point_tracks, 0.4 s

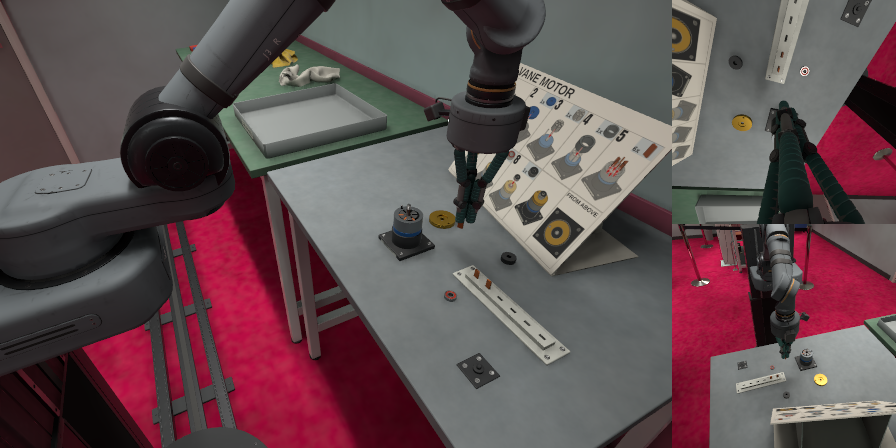R 222 -17 669, 4 80 60, -11 60 -79, 4. Base. Camera 535, -5 -80 -60
0: (477.2, 149.6, 0.597)
1: (463.4, 209.3, 0.679)
2: (465.6, 217.5, 0.660)
base: (0.000, 0.000, 0.000)

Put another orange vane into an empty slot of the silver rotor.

0: (435.2, 125.0, 0.654)
1: (423.3, 183.5, 0.734)
2: (428.6, 188.8, 0.719)
